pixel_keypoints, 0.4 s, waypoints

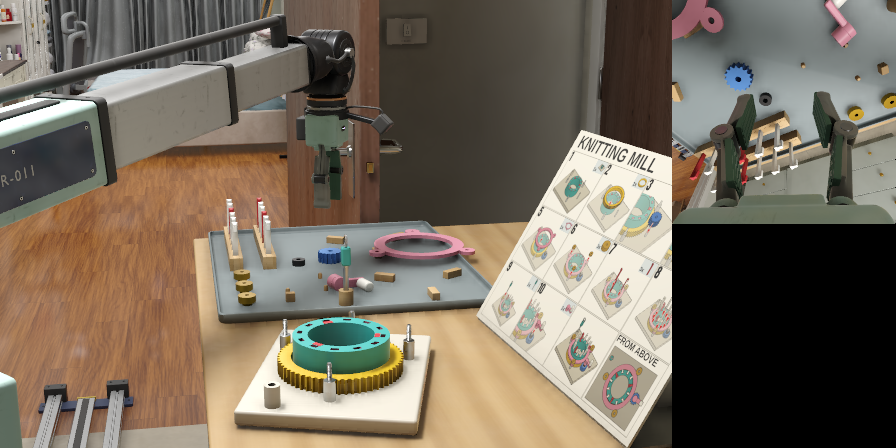R -13 -45 1590, 1 97 24, -28 23 -93, 54. Base. Camera 479, -1 -97 -24

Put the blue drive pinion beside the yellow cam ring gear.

R493387550504485547485499552 B500500500
